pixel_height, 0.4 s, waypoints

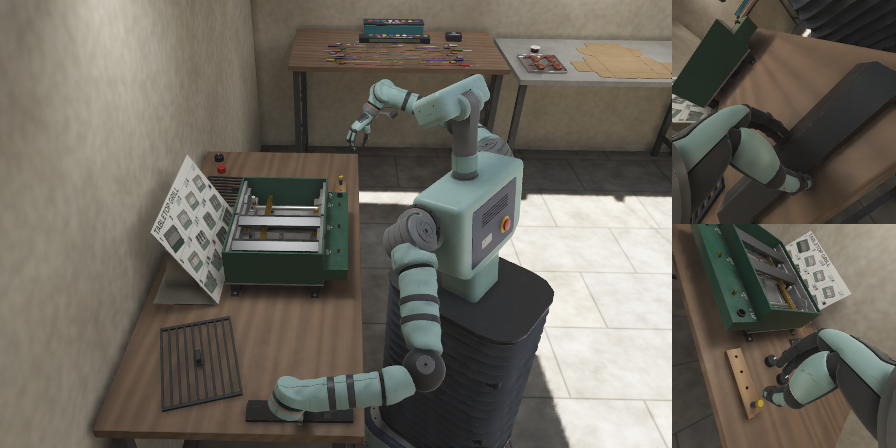R 91 964 1786, 0 100 0, -87 0 -49, 27, tips 12 20 104, 17 59 105, 3 59 105. L -74 1164 826, 1 100 0, 0 0 -100, 55, tips 13 -5 105, 18 -73 106, 4 -73 105. Base. Camera 1176, 1 59 81, 100 -1 0

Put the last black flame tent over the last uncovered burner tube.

R358144212500500500501t500500500i500500500m500499500 L300407017500500500481t501485499i500509499m500505499 B500500500
